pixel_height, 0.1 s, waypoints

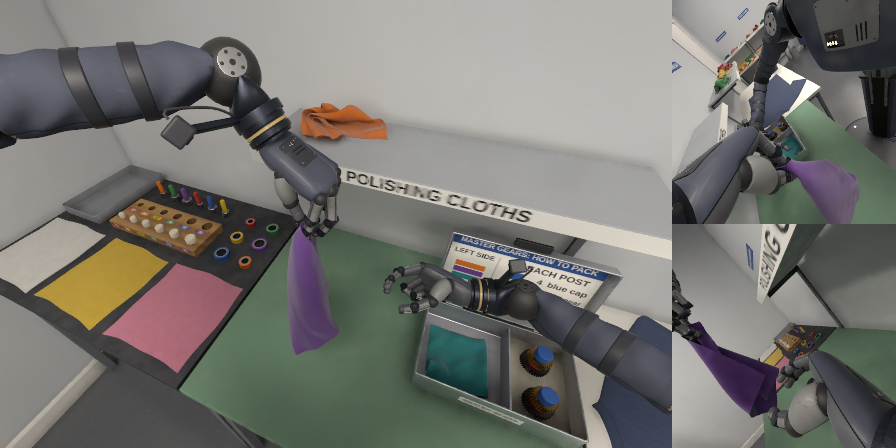R 116 480 313, -90 16 -40, -41 0 91, 35, tips 15 22 124, 24 72 125, 6 72 125, -10 40 66, -21 39 60. L -40 300 308, 0 100 0, -88 0 47, 0, tips 14 -41 125, 23 -48 125, 6 -52 126, -10 -43 56, -22 -42 51. Head 0 43. Camera 721, 0 68 73, 100 0 0

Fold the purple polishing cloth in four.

R386291250499493502499t500500500i500500499m500500500r500500498l500499499 L304235422500519501500t504469485i496514494m498517491r500500500l500500500 E499499
